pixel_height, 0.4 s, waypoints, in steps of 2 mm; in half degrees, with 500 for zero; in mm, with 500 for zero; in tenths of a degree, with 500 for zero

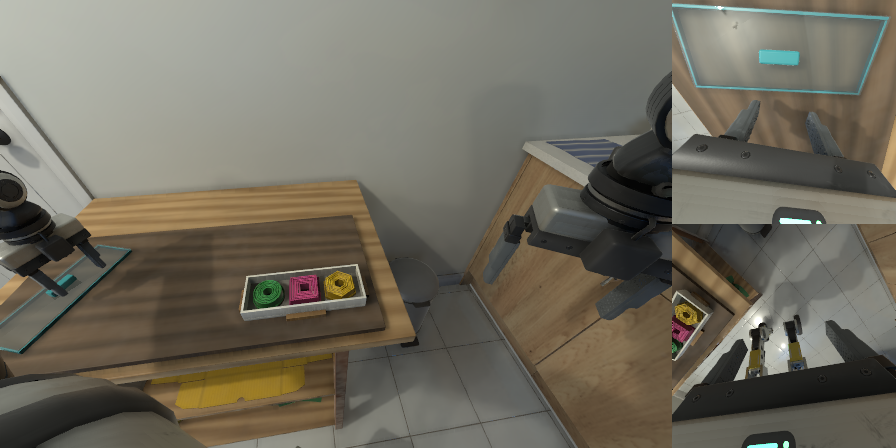R 253 253 173, 0 100 0, 92 0 -40, 110. L -532 418 317, 0 100 0, 35 0 94, 65. Base. Camera 1292, 0 66 75, 100 0 0

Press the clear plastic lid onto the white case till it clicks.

R546287520 L049274436500480500500 B500500500
